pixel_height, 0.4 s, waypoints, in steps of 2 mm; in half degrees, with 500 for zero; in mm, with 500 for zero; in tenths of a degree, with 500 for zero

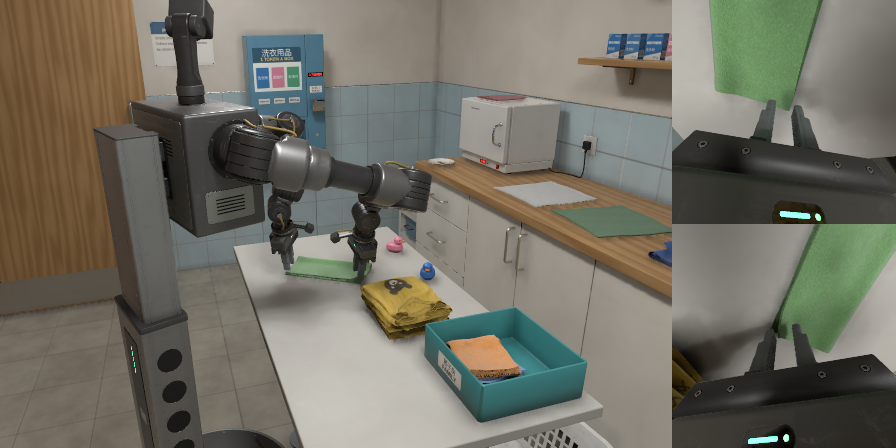R 57 690 1488, -9 96 28, -35 -29 89, 24. L -166 691 1556, 7 97 22, -31 23 -92, 24. Base. Camera 1533, -1 34 94, 100 2 0

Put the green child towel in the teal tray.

R357266429493498502500 L288258428493500502500 B500500500
